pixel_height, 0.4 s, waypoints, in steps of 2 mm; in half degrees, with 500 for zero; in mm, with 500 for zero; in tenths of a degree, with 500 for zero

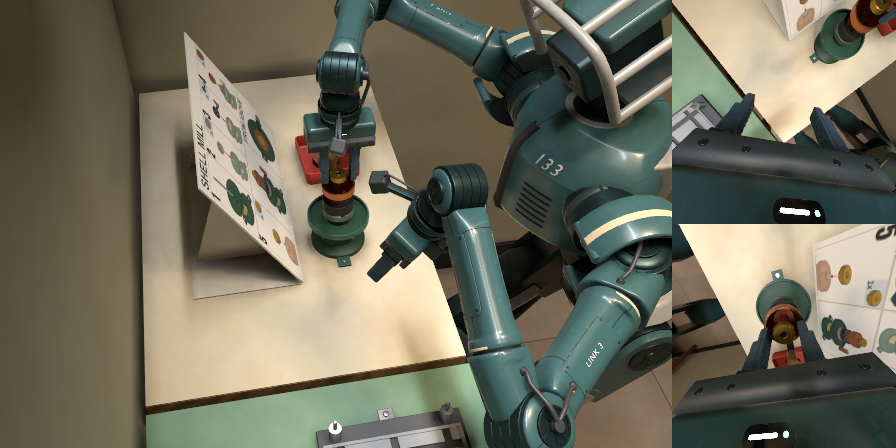R 8 907 955, -1 100 -1, -98 -1 -19, 38. L 89 867 738, -32 91 26, 61 -1 79, 78. Base. Camera 1894, 0 73 68, 100 0 0

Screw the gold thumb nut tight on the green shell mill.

R338173493500403501500 L393254513 B500500500
